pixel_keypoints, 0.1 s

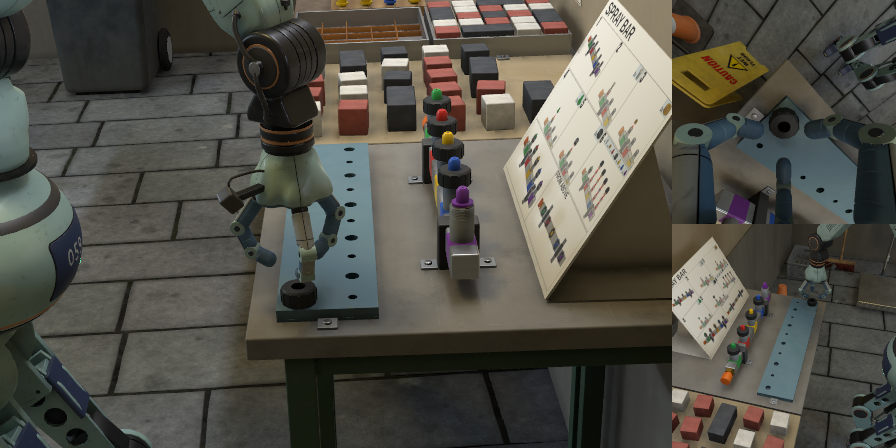R -46 50 1307, 5 91 41, -26 -39 89, 48, tips 0 -32 133, 28 16 133, -28 16 133. Base. Camera 647, -4 -91 -41

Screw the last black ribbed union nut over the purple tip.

R453429503468591501454552504t500500500i500500500m499501500 B500500500
